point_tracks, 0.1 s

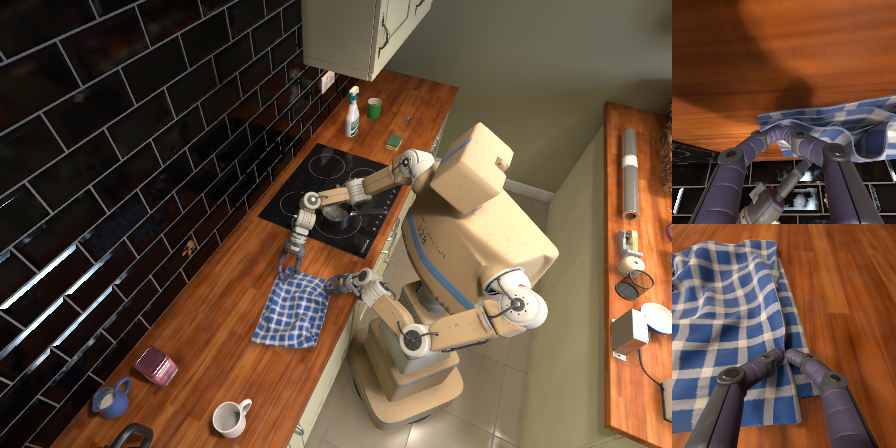R -198 203 1423, -34 93 10, -90 -36 27, 0, tips 0 -7 147, 0 9 148. L -35 235 1415, -63 20 75, -46 67 -57, 0, tips 0 3 145, 0 -6 146. Camera 2165, 3 -64 -77
0: (293.9, 246.8, 1.411)
1: (285.8, 276.8, 1.420)
2: (281.3, 274.7, 1.425)
3: (0.000, -0.007, 0.147)
4: (0.000, 0.009, 0.148)
10: (346.3, 281.8, 1.325)
11: (324.6, 286.5, 1.410)
12: (327.1, 282.4, 1.421)
13: (0.000, 0.003, 0.145)
14: (0.000, -0.006, 0.146)

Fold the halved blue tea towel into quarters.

0: (293.7, 247.0, 1.411)
1: (285.5, 276.9, 1.419)
2: (281.1, 274.9, 1.425)
3: (0.000, 0.022, 0.130)
4: (0.000, -0.033, 0.120)
10: (346.3, 281.9, 1.326)
11: (324.6, 286.6, 1.410)
12: (327.1, 282.5, 1.422)
13: (0.000, -0.019, 0.131)
14: (0.000, 0.027, 0.123)
